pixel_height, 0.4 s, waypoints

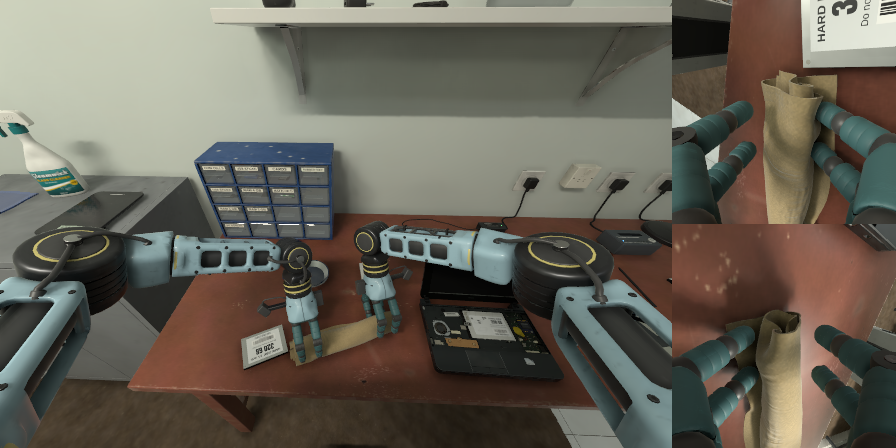R 113 553 290, 13 89 -44, 25 -46 -85, 44, tips 19 -29 130, 19 31 131, -19 31 131, -19 -29 130. L -64 553 238, 13 89 -44, -25 46 85, 45, tips 19 30 130, 19 -31 131, -19 -31 131, -19 30 131. Base. Camera 581, 0 63 77, 100 0 0

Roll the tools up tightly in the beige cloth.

R380319030510500503504t500495501i500498500m500499500r500494501 L307340030510500502504t500504501i500501500m500500501r500505501 B500500500
